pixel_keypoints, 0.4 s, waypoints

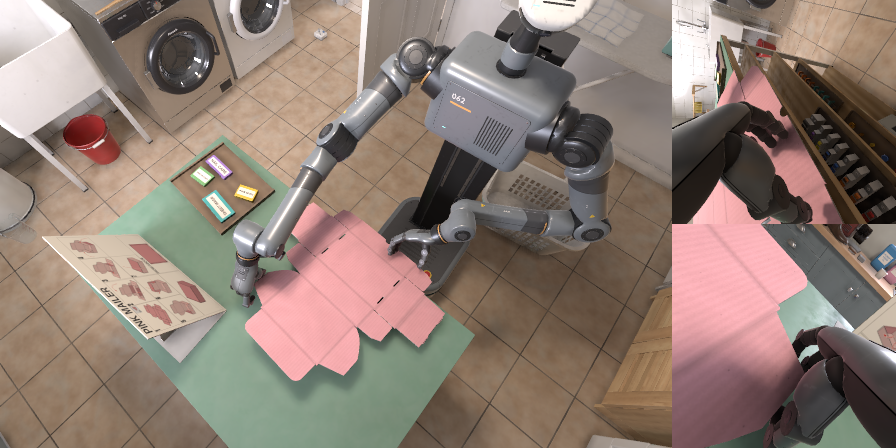R -246 196 1110, 8 36 93, -44 85 -29, 28, tips 17 16 108, 27 77 108, 6 44 75, -13 40 67. L 234 107 1185, -28 81 51, 78 50 -38, 80, tips 17 1 123, 28 -95 125, 6 -95 125, -17 -96 121. Base. Camera 1124, -1 -42 -91

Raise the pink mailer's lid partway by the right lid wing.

R411578506427578506417603504t500500500i500500500m500500500r500500499 L585503501583560500557535501t500500500i500500500m500500500r500499500 B500500500
